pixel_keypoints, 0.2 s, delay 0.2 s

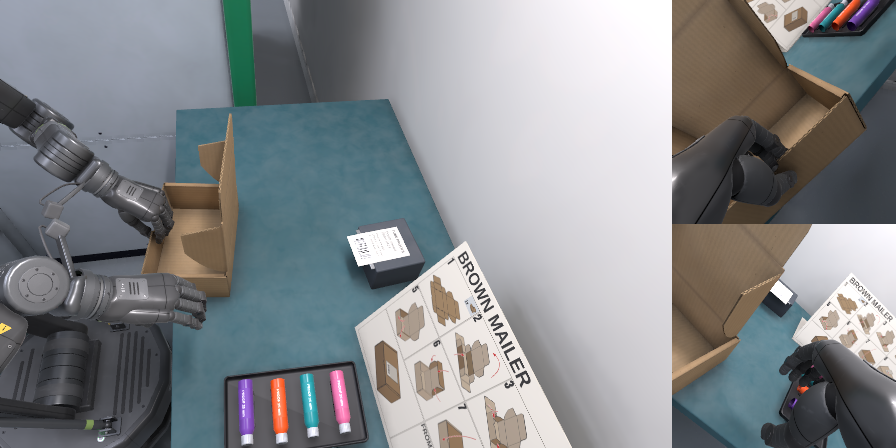R -266 144 702, 3 57 82, 94 -30 17, 60, tips 15 9 124, 21 85 125, 4 85 125, -13 85 122, -28 87 109. L -372 24 897, 1 62 79, -99 -10 9, 0, tips 17 -41 123, 22 -54 125, 4 -51 125, -13 -49 122, -27 -50 110. Base. Camera 1671, 9 -61 -79

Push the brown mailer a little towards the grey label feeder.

R306579500t500500500i500500500m500499500r500500500 L303457502319514502329515502t503471484i497520491m501510495r501505498l500501500
